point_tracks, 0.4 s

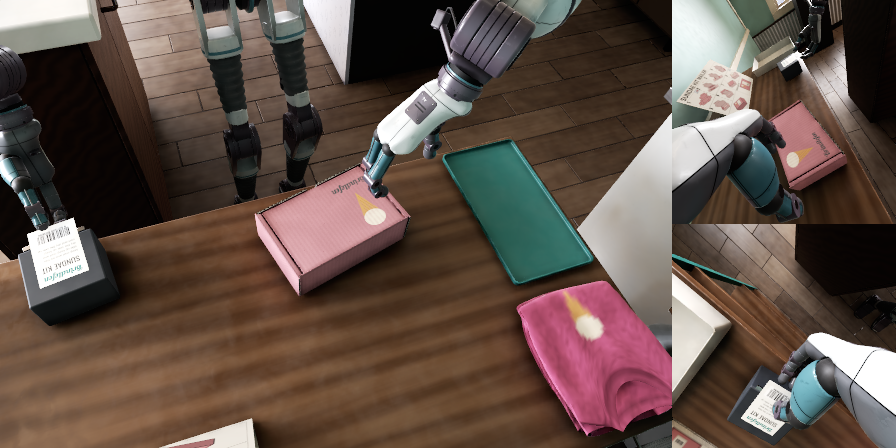R -493 0 874, 42 90 -16, -20 26 95, 29, tips 21 33 153, 30 83 154, 6 83 155. L 112 -96 854, 7 48 87, 84 -51 21, 87, tips 21 -4 153, 30 -112 155, 6 -112 155. Base. Camera 835, 4 -55 -84
0: (21.7, 161.2, 0.893)
1: (39.5, 219.3, 0.851)
2: (49.2, 226.8, 0.898)
3: (0.021, 0.033, 0.153)
4: (0.030, 0.083, 0.154)
5: (0.006, 0.083, 0.155)
10: (406.2, 117.2, 0.749)
11: (428.4, 149.5, 0.866)
12: (376.3, 180.7, 0.843)
13: (0.021, -0.004, 0.153)
14: (0.030, -0.112, 0.155)
15: (0.006, -0.112, 0.155)
base: (0.000, 0.000, 0.000)

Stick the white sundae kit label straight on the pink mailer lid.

0: (21.7, 161.2, 0.893)
1: (41.0, 220.5, 0.858)
2: (47.9, 225.8, 0.891)
3: (0.022, 0.040, 0.153)
4: (0.029, 0.075, 0.154)
5: (0.006, 0.074, 0.155)
10: (406.2, 117.3, 0.750)
11: (422.0, 153.4, 0.863)
12: (383.0, 176.7, 0.846)
13: (0.022, -0.019, 0.154)
14: (0.030, -0.098, 0.155)
15: (0.006, -0.096, 0.155)
